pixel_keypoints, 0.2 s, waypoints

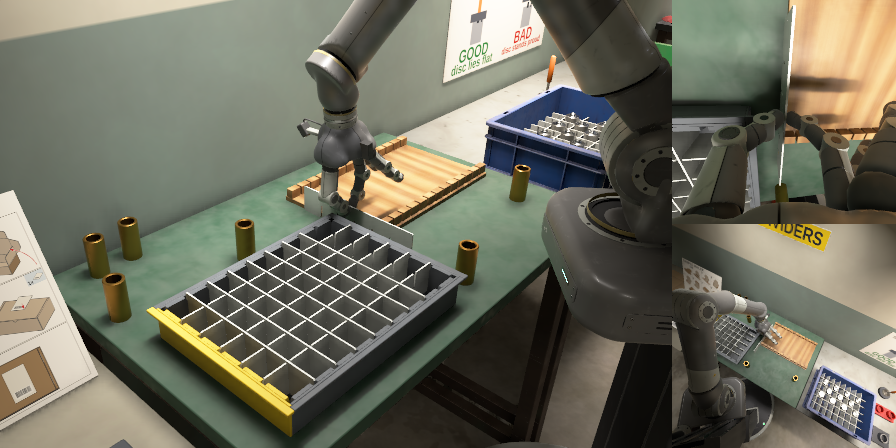R 22 -39 1231, 8 80 59, 66 -49 58, 0, tips 0 -12 176, 30 125 157, 0 11 178, -30 121 160. Base. Camera 1501, 2 -86 -51

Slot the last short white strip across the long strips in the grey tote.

R506386500t500508496i500497503m500487494r500502498 B500500500
